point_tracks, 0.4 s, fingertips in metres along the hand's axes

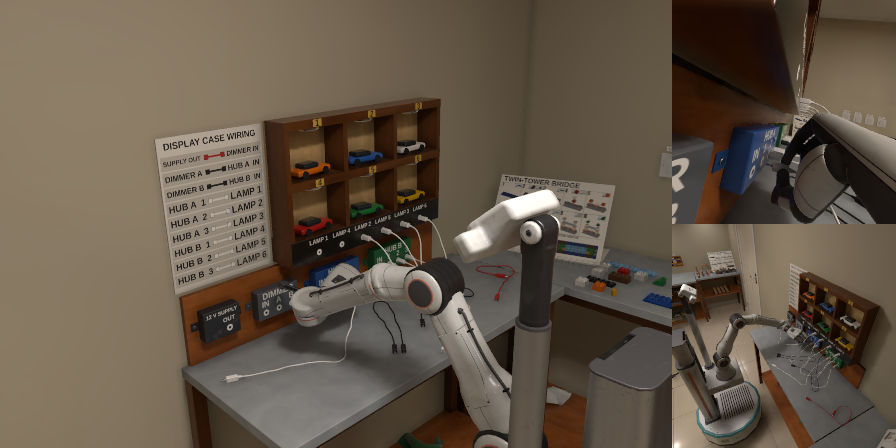R 22 206 1799, 11 41 90, 59 -76 27, 0, tips 25 52 154, 26 81 157, 9 65 88, -14 61 79, -31 60 72. Base. Camera 835, -4 -95 -31
0: (338.1, 277.7, 1.690)
1: (340.3, 293.2, 1.796)
2: (344.2, 288.0, 1.802)
3 thumb: (0.025, 0.052, 0.154)
4 index: (0.026, 0.081, 0.157)
5 middle: (0.009, 0.065, 0.088)
6 ring: (-0.014, 0.061, 0.079)
7 little: (-0.031, 0.060, 0.072)
base: (0.000, 0.000, 0.000)

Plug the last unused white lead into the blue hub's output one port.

0: (335.8, 276.6, 1.696)
1: (338.4, 292.2, 1.802)
2: (342.3, 287.0, 1.807)
3 thumb: (0.026, 0.059, 0.151)
4 index: (0.027, 0.073, 0.152)
5 middle: (0.009, 0.064, 0.089)
6 ring: (-0.015, 0.061, 0.079)
7 little: (-0.031, 0.060, 0.071)
